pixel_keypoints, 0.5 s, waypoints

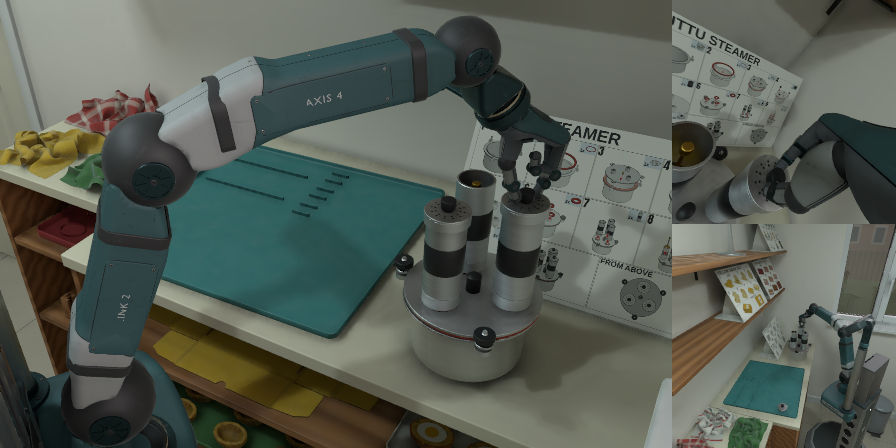R 251 -43 921, 3 84 55, 96 -18 22, 8, tips 16 30 124, 16 60 125, 6 45 63. Base. Camera 781, -2 -83 -56

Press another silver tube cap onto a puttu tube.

R701330504683457505696454503t502512497i502488496m500500500 B500500500
